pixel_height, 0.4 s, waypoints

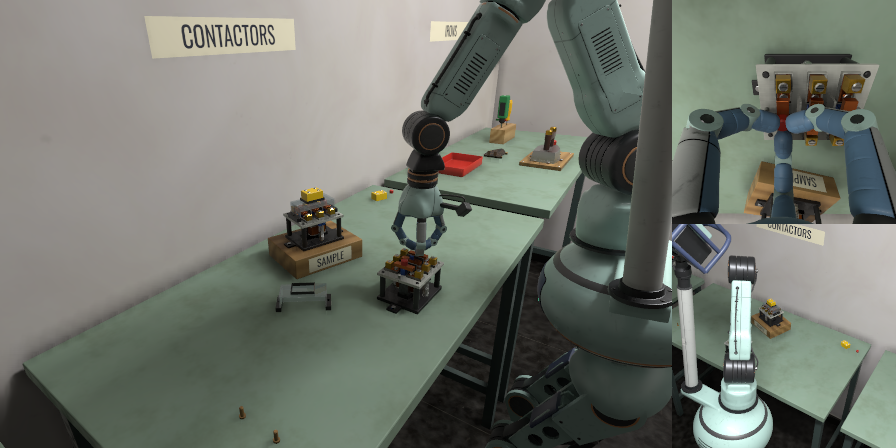R 163 421 797, 0 100 0, -92 0 -39, 9, tips 0 -13 132, 10 5 132, -11 6 132. Base. Camera 512, -1 41 91, 100 3 0

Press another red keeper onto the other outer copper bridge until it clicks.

R417255079500499501491t500509494i492495494m509494493 B500499500
